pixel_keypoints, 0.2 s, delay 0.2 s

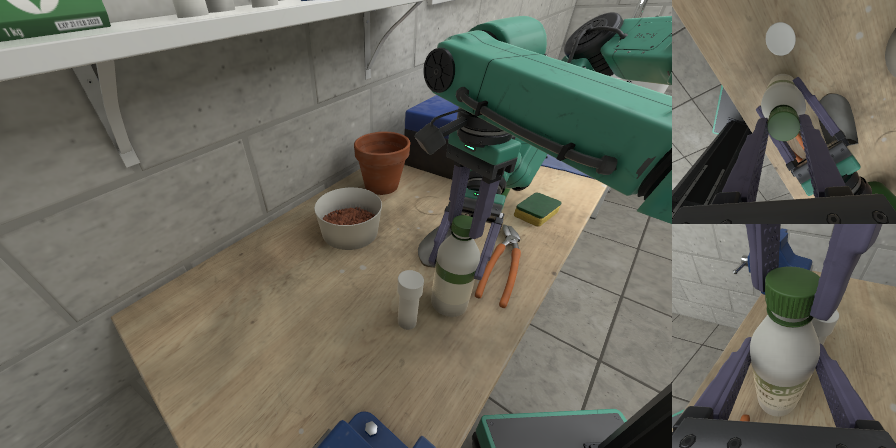R 201 67 526, -43 86 -29, -84 -26 47, 63. L 198 -3 479, 8 79 61, -43 -52 74, 34. Camera 500, -8 -79 -61

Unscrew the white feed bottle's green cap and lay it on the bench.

R639469500642570504596548498 L643382494621492459635495531
